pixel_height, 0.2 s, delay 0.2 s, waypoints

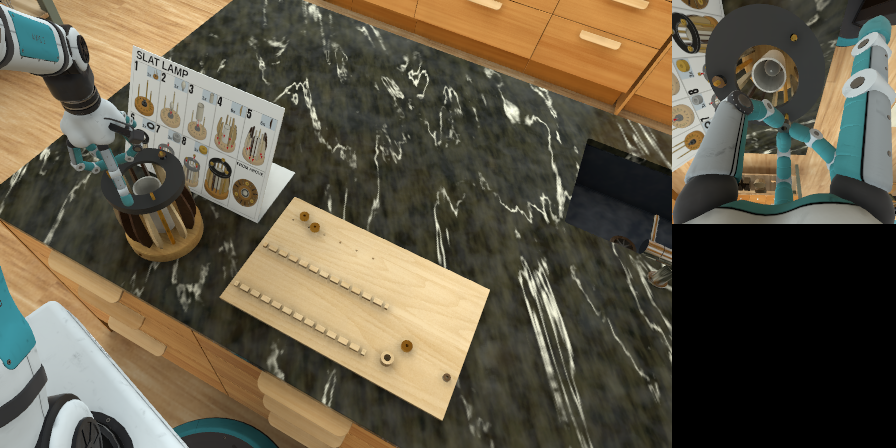R -391 695 585, 0 100 0, -98 -1 -21, 12, tips 0 -13 132, 105 -34 136, 9 11 132, -9 12 132, -100 -32 139. Base. Camera 954, 6 83 55, 100 -7 0

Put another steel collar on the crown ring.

R101160255500499501488t500502499i500500500m499499499r501499498l500500500 B500499500
